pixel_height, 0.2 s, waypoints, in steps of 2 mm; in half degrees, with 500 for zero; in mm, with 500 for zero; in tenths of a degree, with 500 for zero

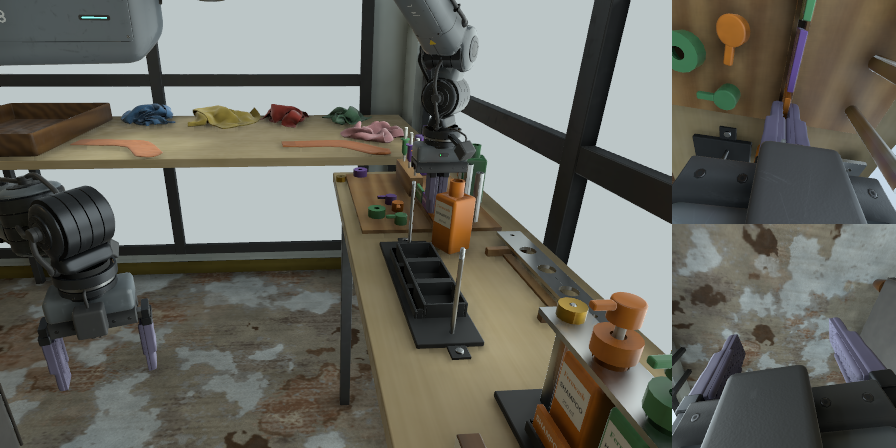R -297 413 471, 0 100 0, -93 0 -37, 94. L 195 319 825, 0 100 0, 100 0 7, 5. Base. Camera 1163, 0 40 92, 100 -1 0

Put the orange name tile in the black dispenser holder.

R108365375 L434195432500500500495 B500500500
